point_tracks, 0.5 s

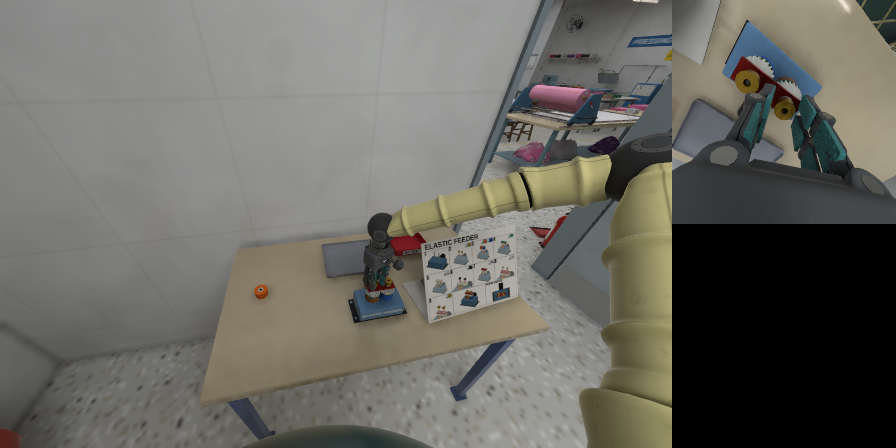R 135 197 783, 0 81 59, -84 32 -43, 34. Camera 783, 0 -81 -59
0: (377.3, 254.4, 0.712)
1: (379.4, 276.0, 0.795)
2: (367.6, 282.6, 0.772)

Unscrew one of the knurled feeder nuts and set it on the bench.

0: (377.0, 254.6, 0.713)
1: (381.2, 280.4, 0.780)
2: (365.7, 278.6, 0.787)
